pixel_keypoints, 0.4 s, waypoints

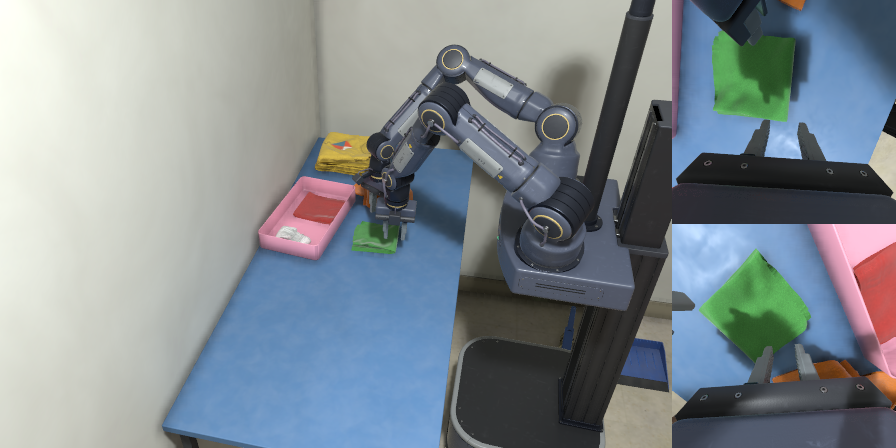R 132 -42 1872, 0 83 56, -68 -41 61, 31. L 173 31 1754, 2 73 68, 99 10 -14, 39. Base. Camera 1159, -3 -80 -60

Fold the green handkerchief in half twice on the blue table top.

R541431500543487500536474503
